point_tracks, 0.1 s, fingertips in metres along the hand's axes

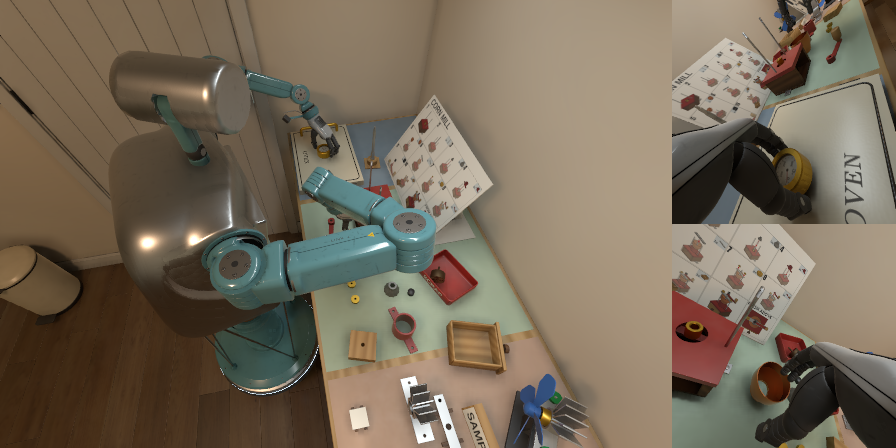R 73 25 914, 4 59 81, 98 15 -15, 72, tips 15 3 124, 21 90 125, 4 90 126. L -48 -291 1244, 3 58 82, -82 -45 34, 65, tips 16 -6 125, 21 -87 126, 4 -86 126. Base. Camera 1666, -4 -59 -81
0: (361.7, 205.3, 0.817)
1: (344.7, 229.1, 0.921)
2: (376.2, 234.2, 0.907)
3 thumb: (0.015, 0.003, 0.124)
4 index: (0.021, 0.090, 0.125)
5 middle: (0.004, 0.090, 0.126)
10: (320.9, 123.4, 1.146)
11: (314.1, 144.9, 1.258)
12: (331.8, 152.9, 1.229)
13 thumb: (0.016, -0.006, 0.125)
14 index: (0.021, -0.087, 0.126)
15 middle: (0.004, -0.086, 0.126)
base: (0.000, 0.000, 0.000)

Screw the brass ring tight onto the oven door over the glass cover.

0: (361.7, 205.4, 0.817)
1: (344.8, 229.2, 0.921)
2: (376.2, 234.2, 0.907)
10: (320.9, 123.3, 1.145)
11: (312.8, 146.9, 1.251)
12: (333.4, 150.8, 1.234)
13 thumb: (0.016, -0.007, 0.125)
15 middle: (0.004, -0.087, 0.126)
